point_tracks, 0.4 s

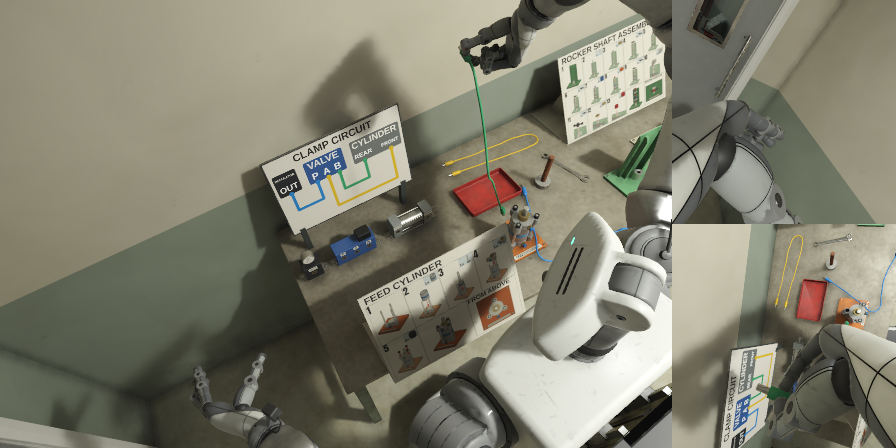R 260 -337 827, -81 15 57, 59 25 77, 0, tips 18 39 121, 20 62 123, 7 48 68, -11 47 60. L -204 274 787, -16 -57 81, 96 -29 -1, 104, tips 9 10 133, 25 -112 135, 6 -113 135, -11 -113 131. Base. Camera 1990, -17 -55 -82
0: (527.5, 31.3, 0.758)
1: (462.0, 53.4, 0.819)
2: (465.4, 59.0, 0.835)
3: (0.018, 0.039, 0.121)
4: (0.020, 0.062, 0.123)
5: (0.007, 0.048, 0.068)
6: (-0.011, 0.047, 0.060)
10: (225.4, 425.8, 0.690)
11: (259.7, 356.2, 0.786)
12: (198.3, 374.4, 0.788)
13: (0.009, 0.010, 0.133)
14: (0.025, -0.112, 0.135)
15: (0.006, -0.113, 0.135)
16: (-0.011, -0.113, 0.131)
base: (0.000, 0.000, 0.000)

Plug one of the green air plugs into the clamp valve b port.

0: (528.4, 30.2, 0.757)
1: (462.6, 51.8, 0.818)
2: (466.0, 57.5, 0.833)
3: (0.020, 0.060, 0.112)
4: (0.023, 0.042, 0.111)
6: (-0.011, 0.046, 0.060)
10: (225.4, 426.0, 0.690)
11: (259.7, 356.4, 0.786)
12: (198.3, 374.6, 0.787)
